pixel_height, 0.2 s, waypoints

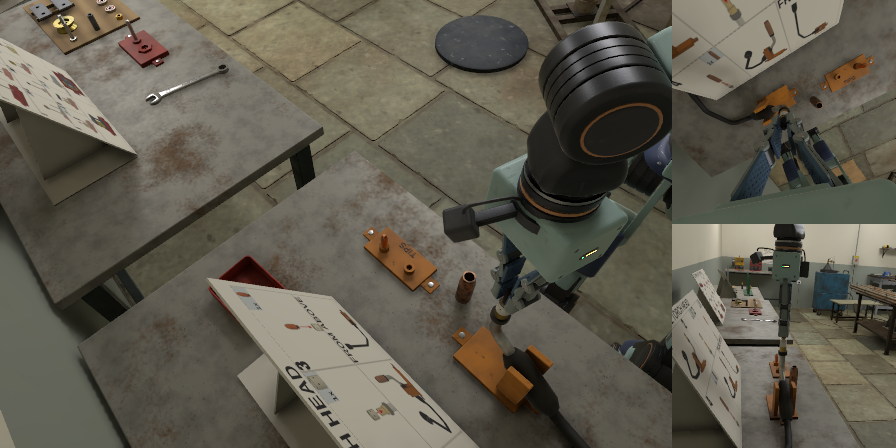R 159 488 236, 2 100 0, -44 1 90, 10. Camera 699, -7 82 57, 100 8 0

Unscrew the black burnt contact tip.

R511290211500489500490
